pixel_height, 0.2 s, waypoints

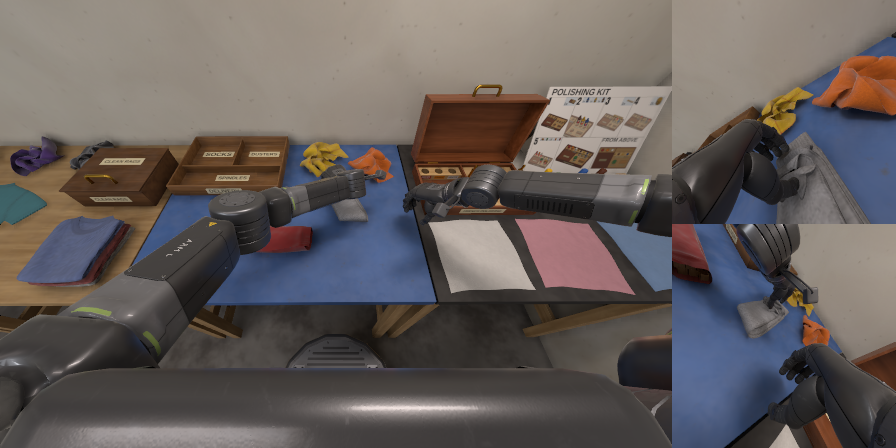R 240 538 413, 0 100 0, -57 0 82, 44, tips 15 17 125, 21 77 126, 4 76 125, -13 77 122, -27 78 109. L 6 590 579, -8 97 25, 33 26 -91, 40, tips 15 -19 124, 21 -74 126, 4 -74 125, -13 -74 121, -27 -77 109. Base. Head 0 54. Camera 622, 0 82 58, 100 0 0

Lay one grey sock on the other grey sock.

R415214084500500500499t500500500m500501500r500500500l499500500 L334181038507500503499t500500500i500500500m500500500r500500500l499501500 B500501500
